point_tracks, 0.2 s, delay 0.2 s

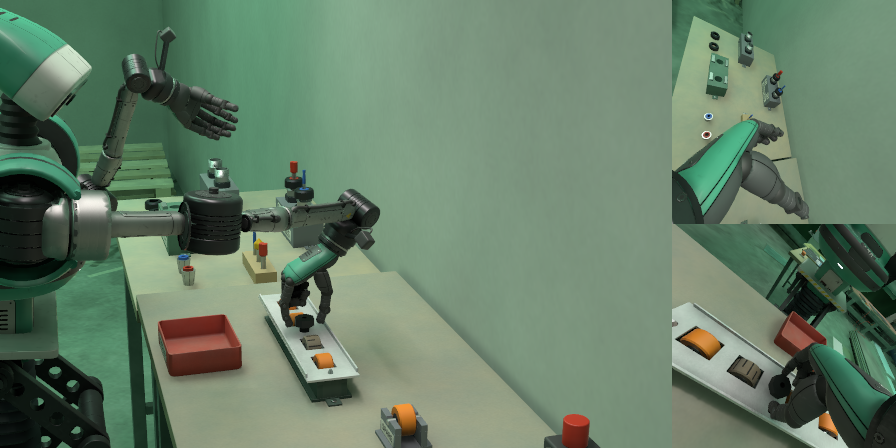R -57 172 1894, 0 96 29, -96 8 -27, 27, tips 15 18 124, 15 76 126, 7 43 74, -10 40 63, -22 40 57. L -214 -224 2143, 94 34 6, 12 -15 -98, 96, tips 15 12 123, 21 -106 124, 4 -106 125, -13 -107 122, -28 -104 102. Base. Camera 796, 1 -96 -30
0: (303.4, 254.8, 1.859)
1: (316.1, 316.0, 1.900)
2: (291.2, 318.6, 1.887)
3: (0.015, 0.018, 0.124)
4: (0.015, 0.076, 0.126)
5: (0.007, 0.043, 0.074)
6: (-0.010, 0.040, 0.063)
7: (-0.022, 0.040, 0.057)
10: (175.9, 93.7, 2.135)
11: (231.8, 106.7, 2.086)
12: (230.4, 121.0, 2.200)
13: (0.015, 0.012, 0.123)
14: (0.021, -0.106, 0.124)
15: (0.004, -0.106, 0.125)
16: (-0.013, -0.107, 0.122)
17: (-0.028, -0.104, 0.102)
base: (0.000, 0.000, 0.000)

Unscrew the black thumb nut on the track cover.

0: (304.0, 255.1, 1.858)
1: (315.7, 319.8, 1.883)
2: (293.1, 315.3, 1.904)
3: (0.016, 0.018, 0.124)
6: (-0.010, 0.040, 0.066)
7: (-0.022, 0.040, 0.058)
10: (175.9, 93.7, 2.135)
11: (231.8, 106.7, 2.086)
12: (230.5, 121.0, 2.200)
